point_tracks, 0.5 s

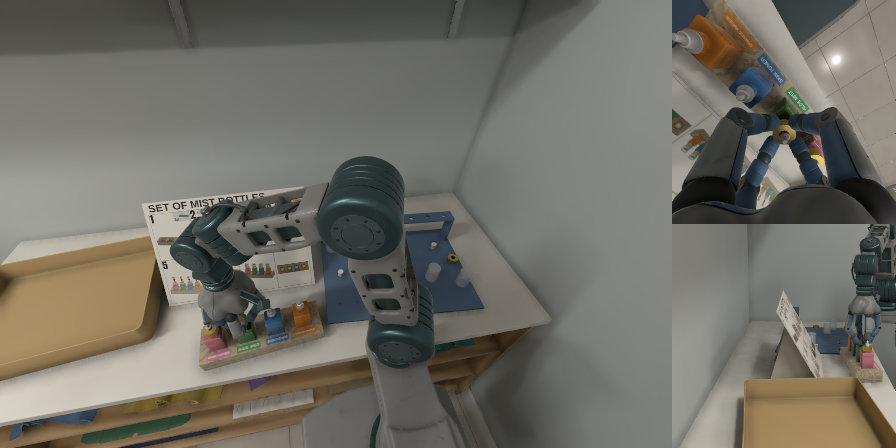R -223 221 633, 0 72 70, -94 24 -25, 24, tips 0 -21 157, 22 0 157, 0 22 158, -22 0 157. Base. Camera 720, 0 -72 -70
0: (224.7, 289.7, 0.549)
1: (248.9, 314.9, 0.638)
2: (229.4, 321.2, 0.627)
3: (0.000, -0.021, 0.157)
4: (0.022, 0.000, 0.157)
5: (0.000, 0.022, 0.158)
6: (-0.022, 0.000, 0.157)
base: (0.000, 0.000, 0.000)

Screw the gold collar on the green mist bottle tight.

0: (224.9, 290.1, 0.550)
1: (243.0, 322.3, 0.627)
2: (236.0, 314.1, 0.641)
3: (0.000, -0.008, 0.151)
4: (0.002, 0.000, 0.148)
5: (0.000, 0.002, 0.147)
6: (-0.005, 0.000, 0.148)
